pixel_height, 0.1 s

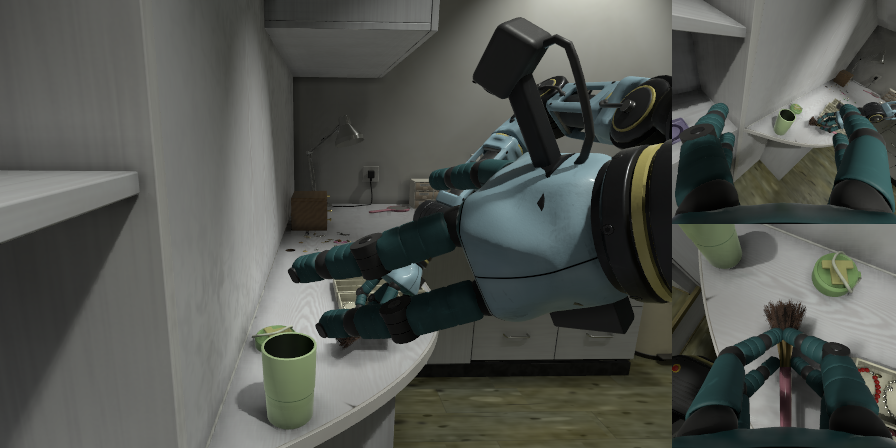R 60 340 698, -57 79 -23, -43 -5 90, 0, tips 19 -7 131, 19 6 130, -19 15 131, -19 -12 131. L 41 74 268, -56 28 78, 71 -32 62, 112, tips 19 66 131, 19 -66 131, -19 -66 131, -19 66 131. Camera 399, 0 22 97, 100 -1 0

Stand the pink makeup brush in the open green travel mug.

R363295115490498518500t500502499i500496499m500496499r500505498 L397242325500500500500
